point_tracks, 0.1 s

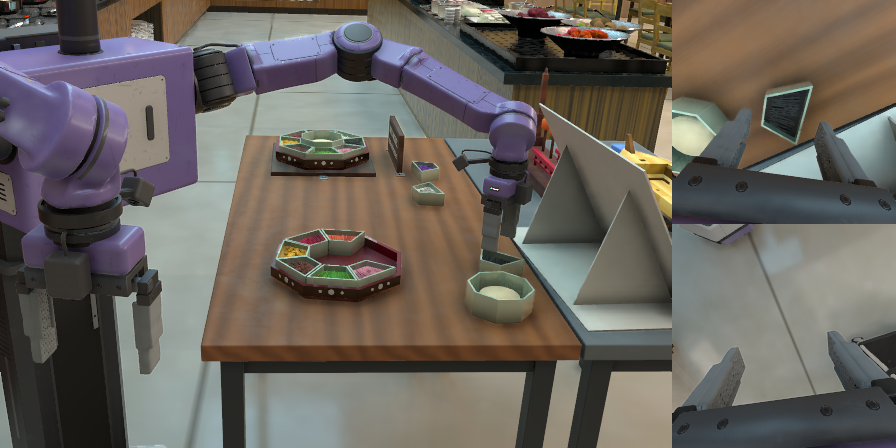R -227 119 707, -3 93 38, 99 8 -12, 94. L 303 24 1389, -3 93 38, 59 -29 76, 72. Base. Camera 1413, 3 -93 -38
0: (82.8, 232.5, 0.662)
1: (38.5, 343.3, 0.714)
2: (153.2, 355.4, 0.700)
10: (506.0, 174.7, 1.344)
11: (508.4, 228.8, 1.424)
12: (487.5, 243.7, 1.354)
base: (0.000, 0.000, 0.000)

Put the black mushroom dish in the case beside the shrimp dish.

10: (505.2, 181.5, 1.348)
11: (507.6, 235.0, 1.428)
12: (486.7, 250.2, 1.359)
